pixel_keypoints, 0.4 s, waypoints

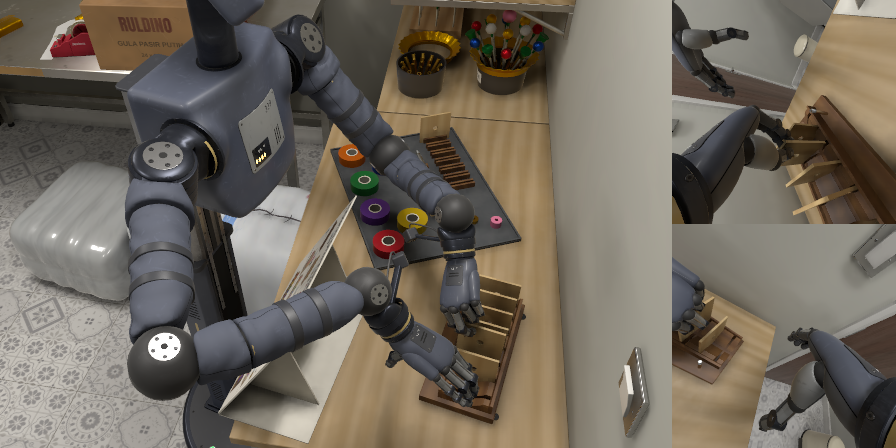R 158 256 1106, 4 72 69, 92 23 -30, 96, tips 15 -23 117, 21 117 118, 4 118 119, -12 118 115, -28 114 95. L 255 196 1273, 44 77 46, 40 -63 66, 0, tips 15 -39 124, 24 -55 125, 6 -55 125, -10 -43 56, -22 -42 51. Base. Camera 1170, -4 -72 -69

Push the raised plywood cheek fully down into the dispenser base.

R597661500t500500500i500499500m500500500l499501499 L607595516630658513628666516t501487496i498506497m500507496r500500500l501501501
